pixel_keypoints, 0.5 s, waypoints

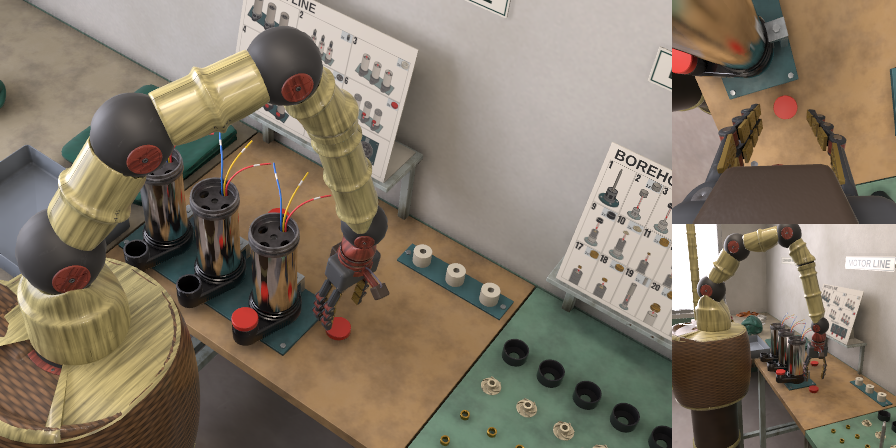R 9 162 1894, -14 58 80, 77 -44 46, 74. Base. Camera 1594, 4 -68 -73

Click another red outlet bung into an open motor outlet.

R511600525484663524520630523
